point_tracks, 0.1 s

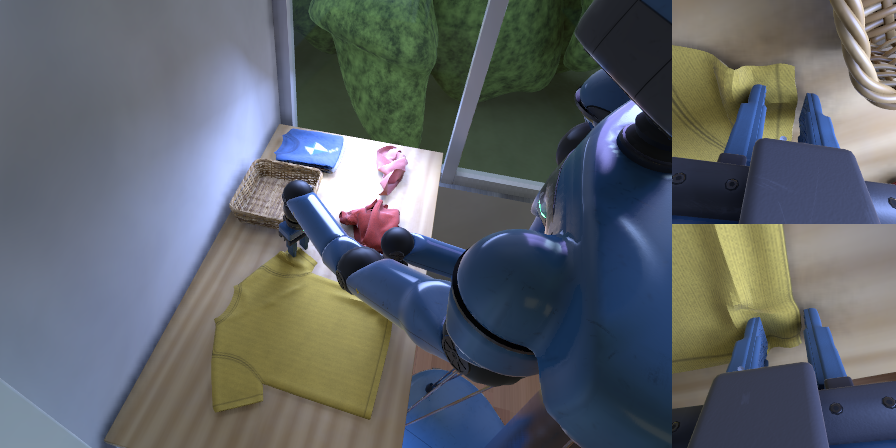R 133 193 1187, -3 67 74, 32 -70 64, 34. L -109 68 1287, -7 62 78, 74 -49 46, 31. Base. Camera 1036, 3 -66 -75
0: (391.0, 269.5, 1.097)
1: (382.9, 304.8, 1.169)
2: (388.0, 288.3, 1.204)
10: (297.0, 220.5, 1.193)
11: (303.9, 242.2, 1.298)
12: (289.9, 251.5, 1.275)
base: (0.000, 0.000, 0.000)

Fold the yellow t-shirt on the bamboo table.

0: (390.3, 269.7, 1.099)
1: (382.3, 304.9, 1.171)
2: (387.3, 288.5, 1.206)
10: (297.3, 220.9, 1.195)
11: (303.9, 242.5, 1.301)
12: (290.0, 251.8, 1.277)
